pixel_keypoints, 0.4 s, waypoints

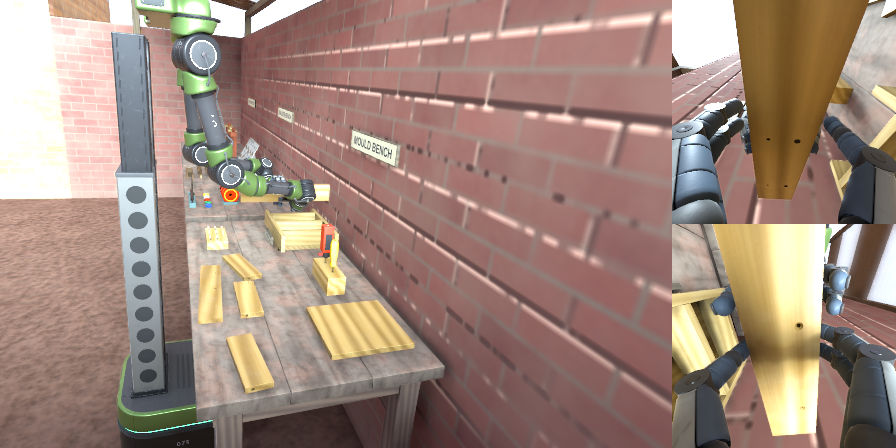R -198 -137 1902, -33 -33 88, 8 -94 -32, 68, tips 0 -43 145, 12 42 147, -12 42 146. L -248 -141 1900, 48 30 -82, -7 95 30, 90, tips 0 54 146, 12 -53 147, -12 -53 147. Base. Camera 745, 8 -95 -31

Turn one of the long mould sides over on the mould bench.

R462464500454464499455441501t500537490i500469494m500469494 L434443500443467499444436501t500493500i500505500m500505500 B500500500
